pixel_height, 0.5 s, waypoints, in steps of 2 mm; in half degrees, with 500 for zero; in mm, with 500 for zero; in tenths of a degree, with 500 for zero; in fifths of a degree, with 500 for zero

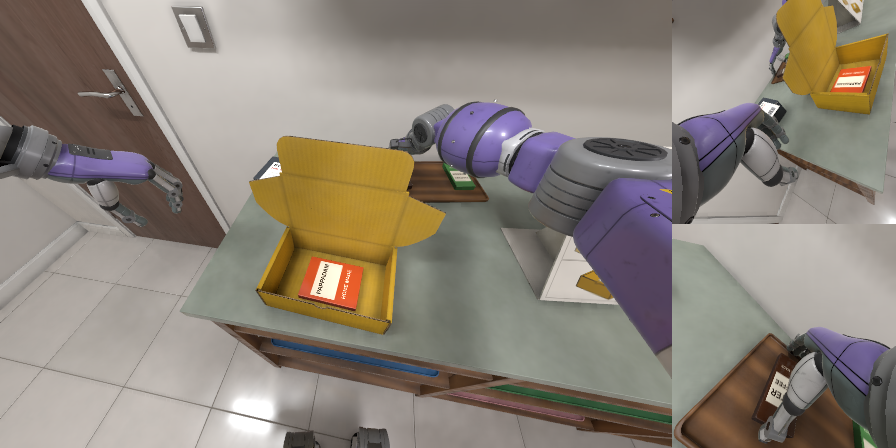R 177 426 564, 0 100 0, -16 0 99, 96, tips 15 -19 119, 21 113 120, 4 114 121, -12 114 117. L -320 294 273, 0 100 0, -76 0 -64, 39, tips 15 -20 124, 21 -74 125, 4 -74 125, -13 -75 122. Base. Head 0 50. Camera 1317, 0 77 64, 100 0 0

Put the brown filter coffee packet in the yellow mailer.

R392175439500500500500t500499500i500500499m500499499r500500499 L156211511500501500501t500499500m500501500r500500500 B499500500 E499499
